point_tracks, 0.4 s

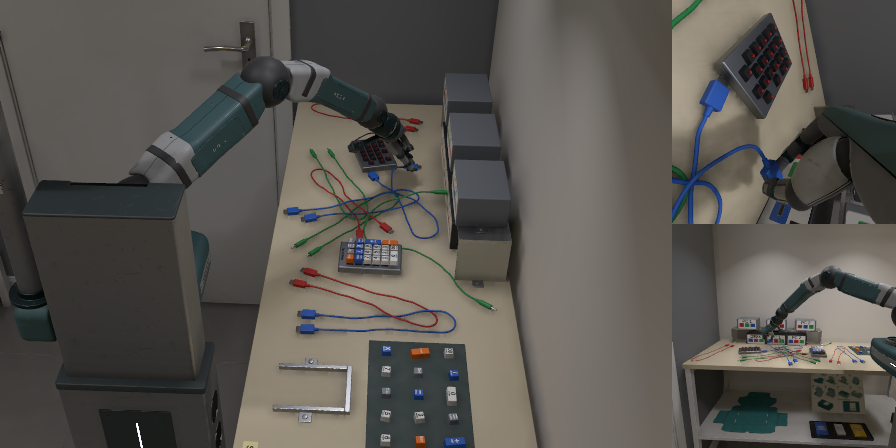R 186 -150 2079, 52 76 39, 10 -52 85, 6, tips 16 32 124, 16 61 125, 7 45 63. Base. Camera 1184, 0 -80 -60
0: (385.7, 123.7, 2.031)
1: (409.7, 164.9, 2.068)
2: (409.9, 160.2, 2.090)
3: (0.016, 0.032, 0.124)
4: (0.016, 0.061, 0.125)
5: (0.007, 0.045, 0.063)
base: (0.000, 0.000, 0.000)

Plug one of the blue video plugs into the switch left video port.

0: (370.9, 132.8, 2.042)
1: (393.8, 172.7, 2.087)
2: (394.6, 168.5, 2.103)
3: (0.018, 0.055, 0.116)
4: (0.019, 0.040, 0.116)
